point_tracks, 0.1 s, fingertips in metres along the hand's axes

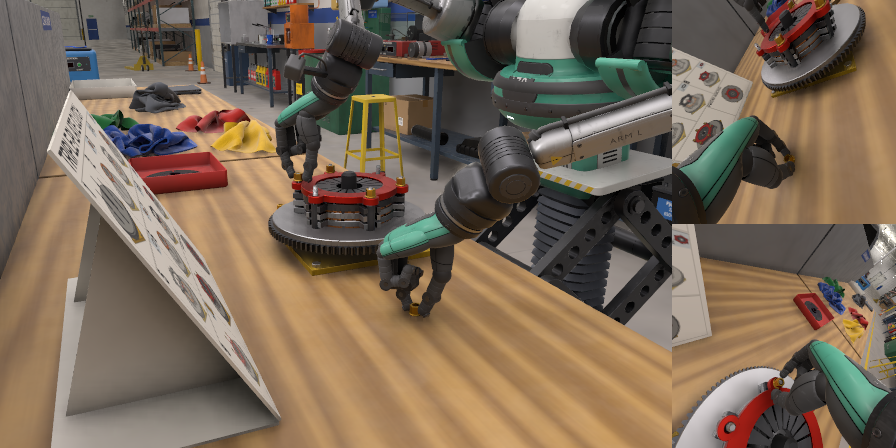R -59 -84 927, 2 95 32, -75 -20 63, 11, tips 16 29 125, 15 65 125, 6 45 66, -10 41 59, -21 40 54. L 99 99 716, 0 94 33, 79 20 -57, 0, tips 15 -36 124, 16 -59 125, 6 -44 72, -10 -41 64, -22 -39 58. Base. Camera 342, -1 -95 -32
0: (295.2, 94.4, 0.889)
1: (305.2, 171.9, 0.917)
2: (291.7, 169.2, 0.937)
3 thumb: (0.016, 0.029, 0.125)
4 index: (0.015, 0.065, 0.125)
5 middle: (0.006, 0.045, 0.066)
6 ring: (-0.010, 0.041, 0.059)
7 little: (-0.021, 0.040, 0.054)
10: (419.3, 210.5, 0.676)
11: (422.0, 304.8, 0.710)
12: (407.6, 300.2, 0.722)
13 thumb: (0.015, -0.036, 0.124)
14 index: (0.016, -0.059, 0.125)
15 middle: (0.006, -0.044, 0.072)
16 ring: (-0.010, -0.041, 0.064)
17 little: (-0.022, -0.039, 0.058)
base: (0.000, 0.000, 0.000)

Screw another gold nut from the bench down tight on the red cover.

0: (294.8, 94.0, 0.889)
1: (306.8, 170.3, 0.925)
2: (289.4, 169.6, 0.932)
3 thumb: (0.015, 0.030, 0.125)
4 index: (0.014, 0.064, 0.126)
5 middle: (0.006, 0.044, 0.071)
6 ring: (-0.010, 0.041, 0.064)
7 little: (-0.021, 0.040, 0.056)
10: (419.3, 210.4, 0.676)
11: (421.8, 304.6, 0.711)
12: (407.7, 300.1, 0.722)
13 thumb: (0.016, -0.050, 0.119)
14 index: (0.019, -0.044, 0.120)
15 middle: (0.006, -0.044, 0.069)
16 ring: (-0.010, -0.041, 0.061)
17 little: (-0.021, -0.040, 0.055)
